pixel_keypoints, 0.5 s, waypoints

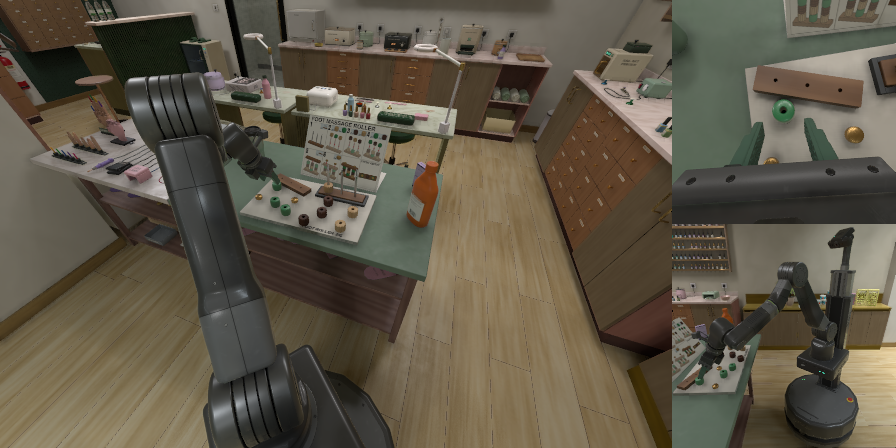R -237 -161 928, 21 32 92, 91 28 -30, 48. Base. Head -32 43. Camera 594, 0 -73 -68

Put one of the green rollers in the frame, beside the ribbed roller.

R422396530433420526447429520 B500500500 E505501
